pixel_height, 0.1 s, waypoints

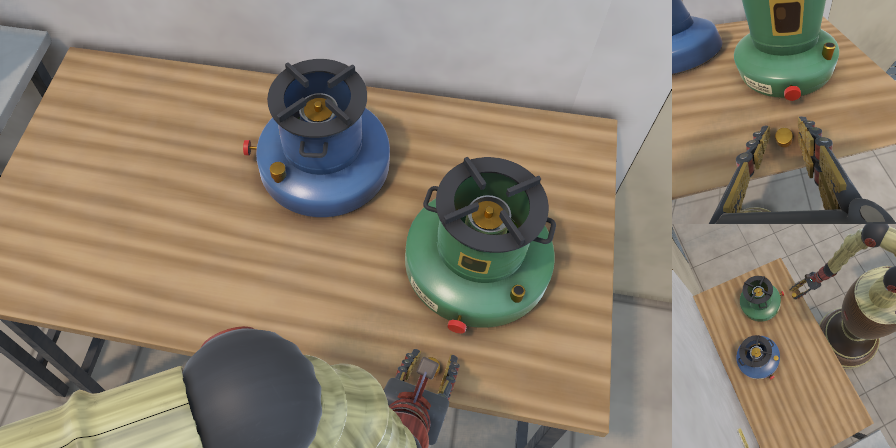R 100 1116 384, 27 69 67, 92 1 -38, 45. Camera 1151, -4 86 50, 100 5 0

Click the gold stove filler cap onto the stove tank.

R430365031500500500500
